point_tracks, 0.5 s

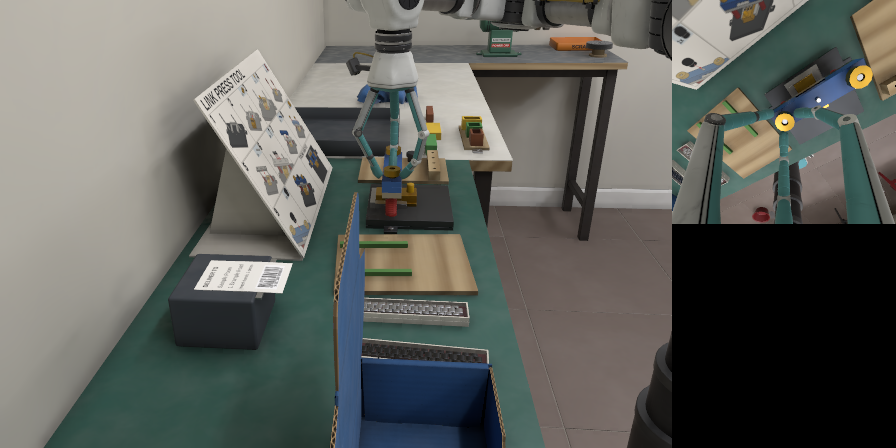R 97 -95 1066, 3 91 42, 93 -17 31, 35, tips 0 -24 199, 21 12 200, -21 12 199. Base. Camera 480, -2 -90 -43
0: (391.5, 100.4, 1.015)
1: (376.2, 170.8, 1.057)
2: (404.9, 166.3, 1.074)
3: (0.000, -0.024, 0.199)
4: (0.021, 0.012, 0.200)
5: (-0.021, 0.012, 0.199)
base: (0.000, 0.000, 0.000)

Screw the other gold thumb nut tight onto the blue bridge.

0: (391.3, 100.2, 1.016)
1: (392.1, 173.8, 1.041)
2: (389.2, 163.0, 1.091)
